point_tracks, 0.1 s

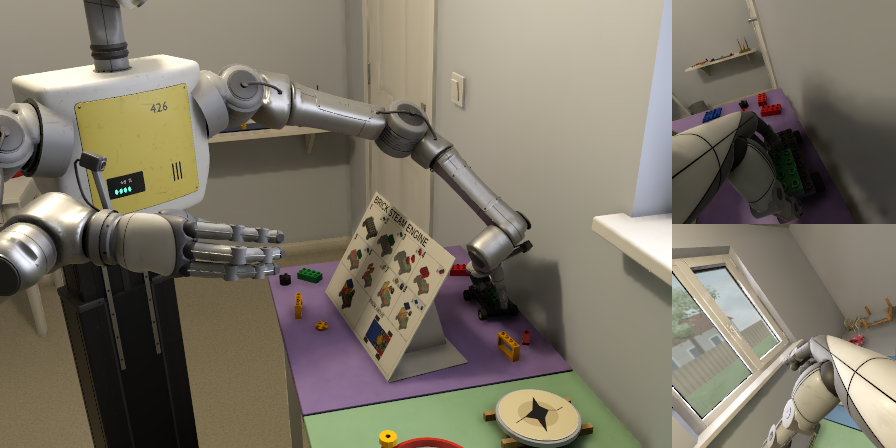R -103 13 792, 85 1 52, 51 16 -84, 104, tips 9 -10 133, 25 112 135, 7 113 135, -11 113 131. L 391 173 1634, 37 81 45, 26 37 -89, 49, tips 11 -6 134, 17 -96 136, 7 -47 71, -11 -46 63. Base. Camera 879, -4 -92 -40
0: (146.8, 233.3, 0.730)
1: (228.6, 225.3, 0.844)
2: (270.7, 243.8, 0.740)
3: (0.009, -0.010, 0.133)
4: (0.025, 0.112, 0.135)
5: (0.007, 0.113, 0.135)
6: (-0.011, 0.113, 0.131)
10: (481.8, 254.9, 1.581)
11: (502.2, 300.6, 1.604)
12: (488.6, 287.5, 1.665)
13: (0.011, -0.006, 0.134)
14: (0.017, -0.096, 0.136)
15: (0.007, -0.047, 0.071)
16: (-0.011, -0.046, 0.063)
base: (0.000, 0.000, 0.000)

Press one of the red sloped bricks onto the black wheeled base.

0: (146.7, 233.5, 0.730)
1: (228.5, 225.5, 0.844)
2: (270.6, 243.9, 0.740)
10: (481.8, 254.9, 1.581)
11: (502.8, 301.3, 1.600)
12: (488.0, 286.8, 1.668)
13: (0.010, -0.001, 0.134)
14: (0.016, -0.101, 0.136)
15: (0.007, -0.047, 0.078)
16: (-0.011, -0.045, 0.069)
